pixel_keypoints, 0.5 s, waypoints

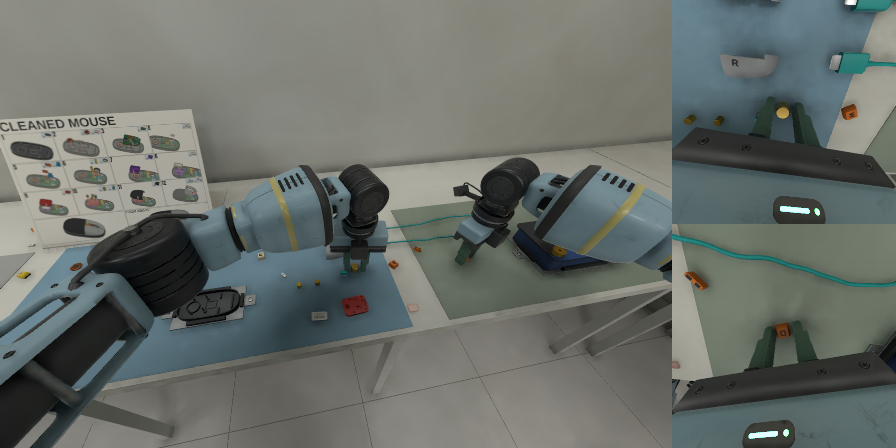R 308 75 569, 0 73 69, 84 -38 40, 26. L 44 95 548, 0 73 69, 100 0 0, 26. Base. Head 0 43. Camera 456, 0 -73 -68

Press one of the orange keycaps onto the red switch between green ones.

R650487493623549496633539491 L521503495526558496509558496 B500500500 E500500
